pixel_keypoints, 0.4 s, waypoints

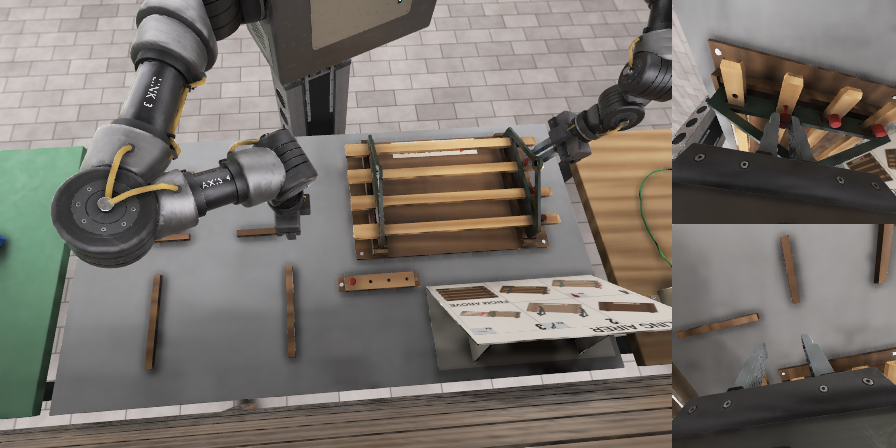R -98 -2 826, -3 36 93, -7 -93 36, 48. L 499 -167 951, -43 36 83, 8 93 -36, 14. Base. Camera 920, 2 -36 -93

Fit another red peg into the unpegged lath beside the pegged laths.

R450463500 L737365512694409514692399508 B500500500
